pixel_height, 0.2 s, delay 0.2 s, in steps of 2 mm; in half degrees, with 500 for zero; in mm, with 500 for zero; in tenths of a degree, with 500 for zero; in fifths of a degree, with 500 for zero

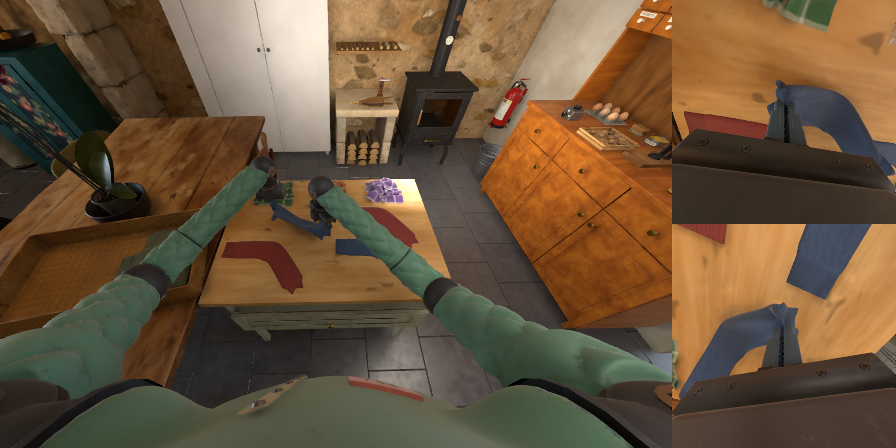R -49 725 580, 0 100 1, 57 1 -82, 3. L -263 725 690, 0 100 0, 100 0 0, 3. Base. Head 0 50. Camera 1609, 0 77 64, 100 0 0

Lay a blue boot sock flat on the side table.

R339231441499501500498 L289210441500501500498 B500500500
